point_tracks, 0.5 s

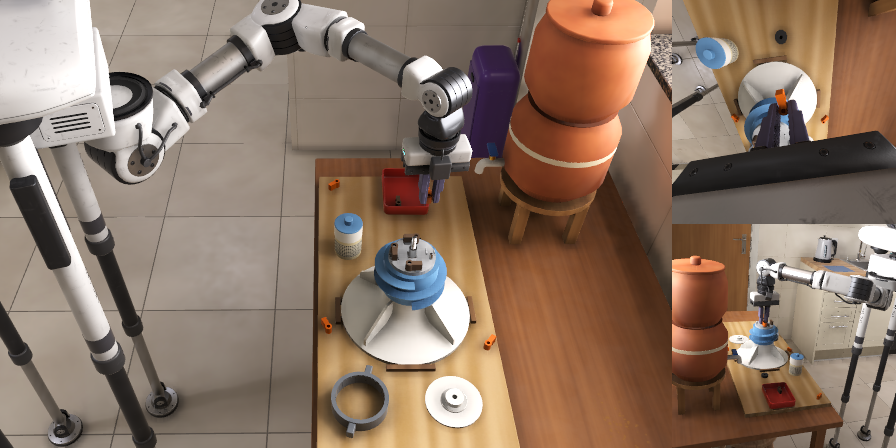R 170 -52 1220, -2 70 72, 99 -7 9, 12. Camera 1078, 1 -70 -72
0: (436.5, 142.7, 1.134)
1: (419.7, 194.9, 1.218)
2: (436.9, 193.7, 1.221)

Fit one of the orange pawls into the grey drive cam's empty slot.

0: (443.0, 180.8, 1.059)
1: (425.6, 233.1, 1.144)
2: (442.0, 233.2, 1.145)
